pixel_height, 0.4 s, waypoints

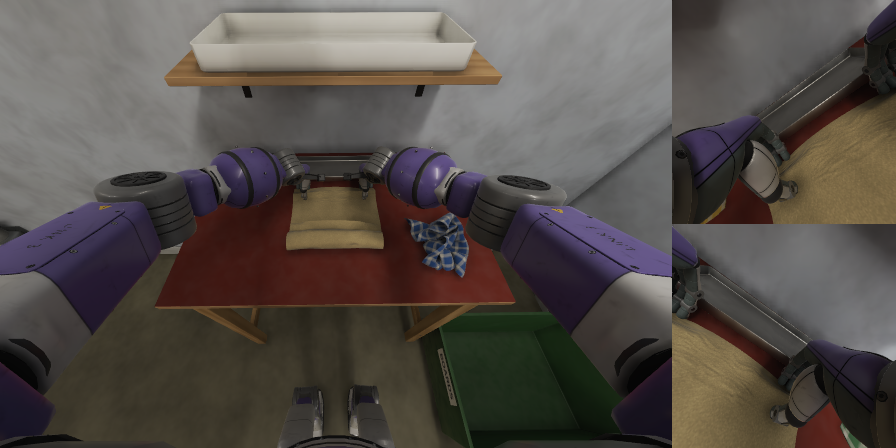R 93 552 536, 0 100 1, -1 -1 100, 31, tips 14 23 125, 21 69 126, 4 69 125, -13 70 121. L -103 552 533, 0 100 2, 0 2 -100, 30, tips 15 -24 124, 21 -70 125, 4 -69 125, -12 -68 122. Base. Head 0 54. Camera 567, 0 81 58, 100 0 0

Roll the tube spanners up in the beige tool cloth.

R363191013500500500486t500507500i500491500m500492500r500494500 L304192014499500500487t500494500i500508500m500508500r500509500 B500500500 E497495
